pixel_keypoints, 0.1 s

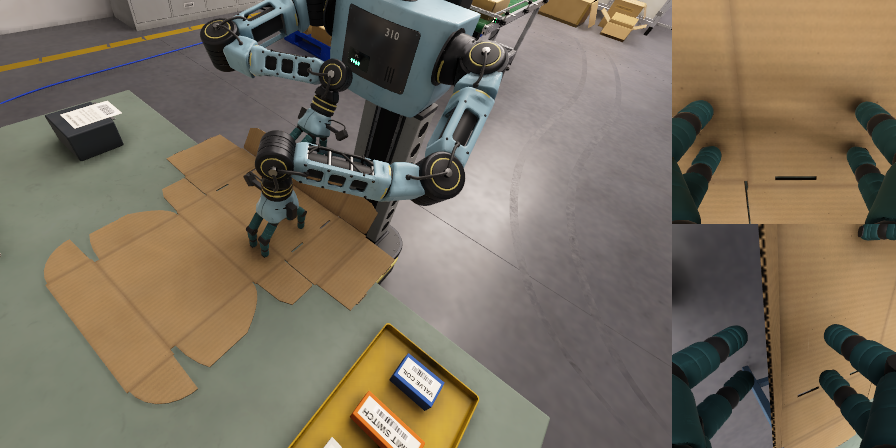R -92 -162 833, -42 81 41, -50 17 -85, 50, tips 19 -32 130, 19 35 131, -19 34 131, -19 -30 131. L -132 20 733, -13 63 76, 63 -54 55, 95, tips 18 56 131, 19 -55 131, -19 -55 131, -19 56 131. Base. Camera 1404, 13 -64 -76

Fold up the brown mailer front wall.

R487344480474411477457409464t500498501i500499500m500499500r500498500 L441464515460497515421541509t500501500i500500500m500500500r500499500
